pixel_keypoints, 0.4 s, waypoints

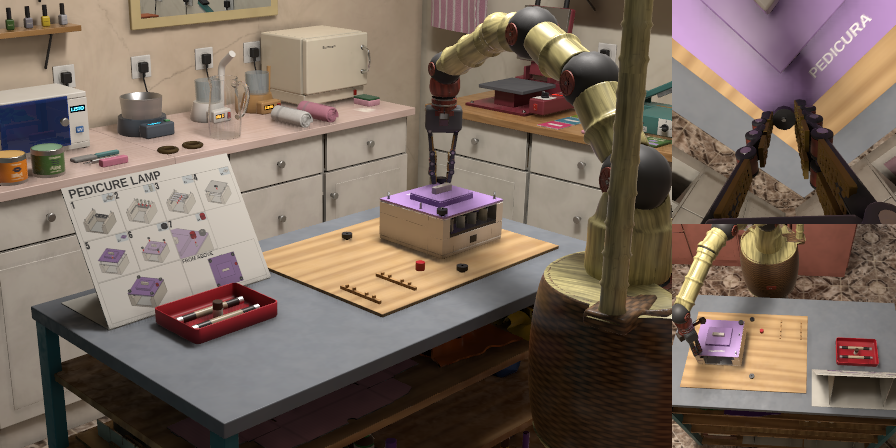R 272 -127 2623, 0 94 34, -100 -2 5, 25. Base. Camera 844, 0 -95 -31

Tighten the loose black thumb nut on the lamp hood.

R605358499608428493599423504 B500500500
